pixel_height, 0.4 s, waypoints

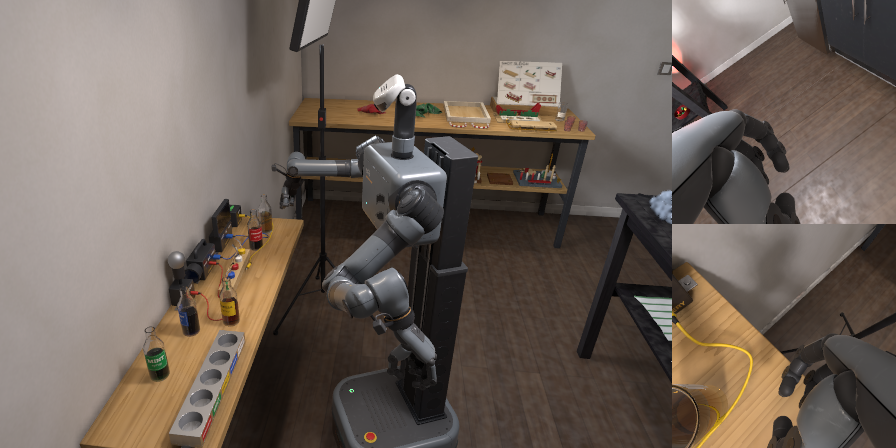R -222 1007 1938, -15 80 -58, -14 56 81, 9, tips 17 29 108, 26 64 109, 6 44 75, -13 41 67. L 161 834 788, -24 96 -11, -95 -21 23, 10, tips 17 -28 108, 26 -65 109, 6 -44 75, -13 -41 67. Base. Camera 1084, 0 49 87, 100 -1 0

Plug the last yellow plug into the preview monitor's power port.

R292215071524458514501t500499500i500500501m500501501r500500499 L406381250500500500501t500500500i500500500m500500500r500500500 B500500500
